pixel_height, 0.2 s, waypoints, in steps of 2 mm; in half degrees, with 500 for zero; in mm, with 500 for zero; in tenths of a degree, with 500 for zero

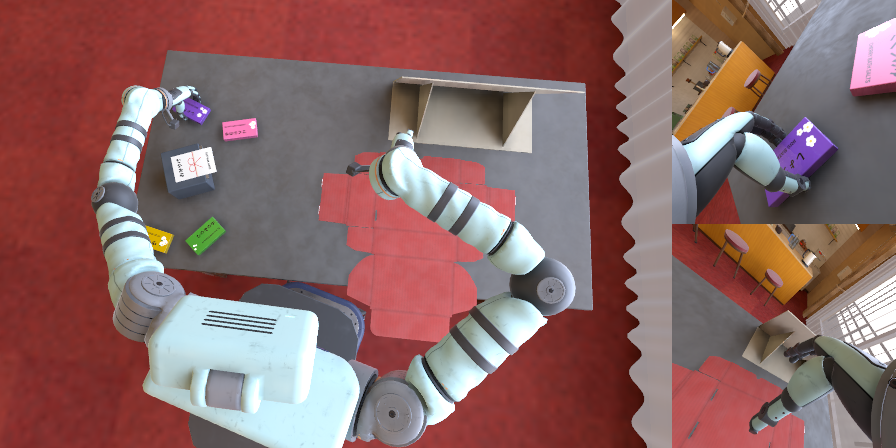R 114 810 315, 0 100 0, 36 0 93, 81, tips 13 -10 103, 18 89 104, 3 90 105. L -454 1092 593, 0 100 0, -48 0 -88, 51, tips 12 -5 105, 18 -69 105, 4 -69 105. Base. Camera 1886, -2 98 21, 100 2 0

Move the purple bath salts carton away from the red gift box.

R395158538500500500500 L190107397500500500501t501501500i500499500m500499500 B500500500
